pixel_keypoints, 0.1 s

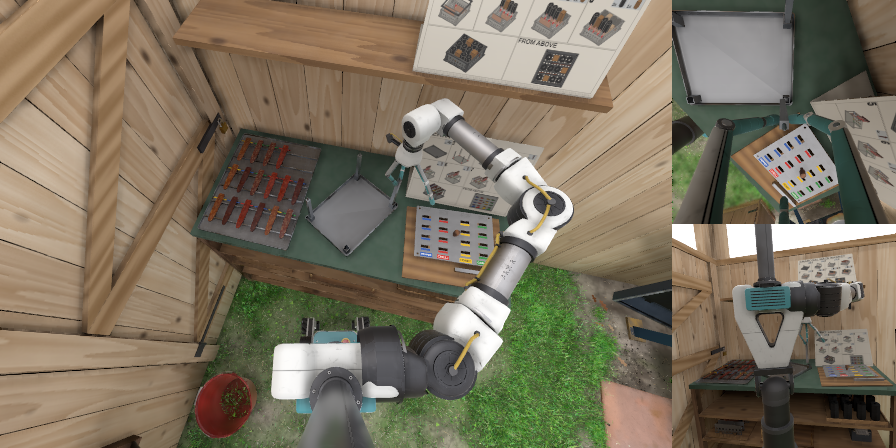R 230 -152 1033, 2 40 92, 96 -26 9, 96, tips 0 -13 200, 11 7 201, -119 69 177. Base. Camera 1085, 0 -41 -91

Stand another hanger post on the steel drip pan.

R570406506550441507576430505t500507498i494492497m500500500 B500500500
